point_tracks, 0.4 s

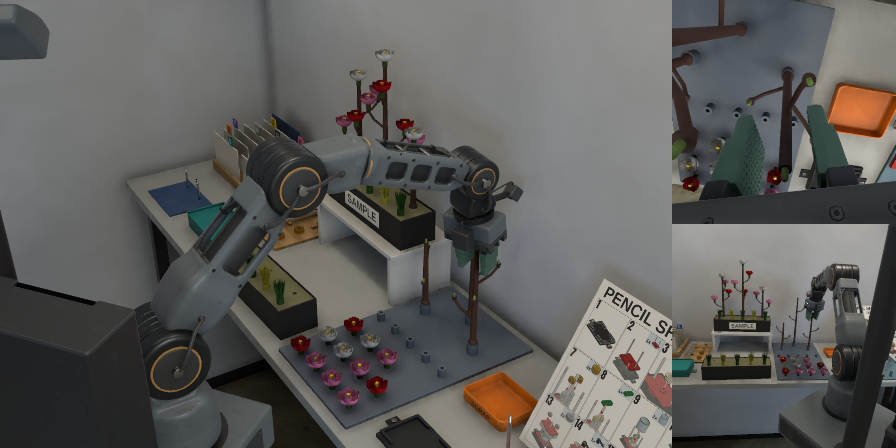R 250 65 1545, 15 80 58, 76 28 -58, 36. Camera 1816, -3 -88 -48
0: (472.4, 204.7, 1.475)
1: (462.8, 254.7, 1.561)
2: (489.9, 264.5, 1.528)

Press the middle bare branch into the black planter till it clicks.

0: (472.1, 204.8, 1.475)
1: (471.2, 257.9, 1.551)
2: (480.9, 261.4, 1.539)
